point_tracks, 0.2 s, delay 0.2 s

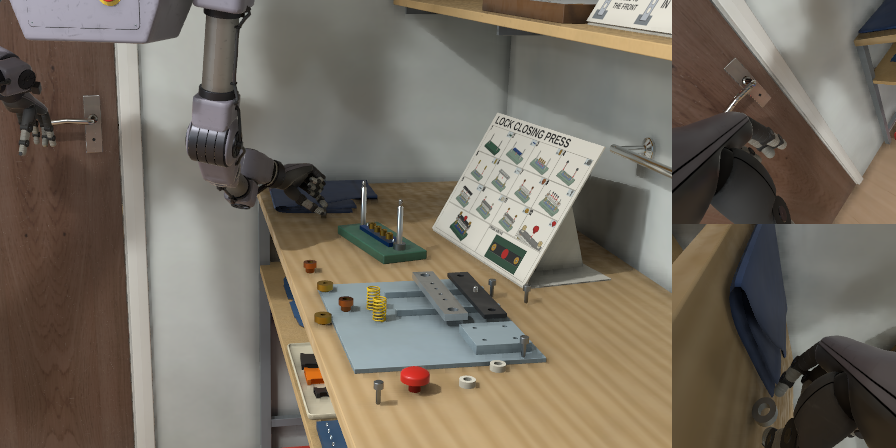R -34 -44 2228, 76 64 12, 25 -46 85, 19, tips 15 23 124, 23 70 126, 5 44 74, -11 40 66, -27 38 60. L -686 -179 2148, -1 96 27, -21 26 -94, 96, tips 15 12 123, 26 -105 124, 5 -106 125, -16 -106 122, -40 -102 103. Base. Camera 589, 1 -96 -27
0: (282.2, 171.5, 2.213)
1: (318.6, 208.0, 2.211)
2: (323.0, 200.6, 2.245)
3: (0.015, 0.023, 0.124)
4: (0.023, 0.070, 0.126)
5: (0.005, 0.044, 0.074)
6: (-0.011, 0.040, 0.066)
7: (-0.027, 0.038, 0.060)
10: (31.1, 92.5, 2.116)
11: (21.8, 149.7, 2.094)
12: (47.6, 140.4, 2.203)
13: (0.015, 0.012, 0.123)
14: (0.026, -0.105, 0.124)
15: (0.005, -0.106, 0.125)
16: (-0.016, -0.106, 0.122)
17: (-0.040, -0.102, 0.103)
base: (0.000, 0.000, 0.000)

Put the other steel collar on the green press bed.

0: (283.5, 171.8, 2.211)
1: (320.4, 208.0, 2.211)
2: (323.3, 201.7, 2.247)
3: (0.015, 0.022, 0.124)
4: (0.022, 0.071, 0.125)
5: (0.005, 0.044, 0.073)
10: (31.1, 92.6, 2.116)
11: (21.8, 149.8, 2.094)
12: (47.6, 140.5, 2.203)
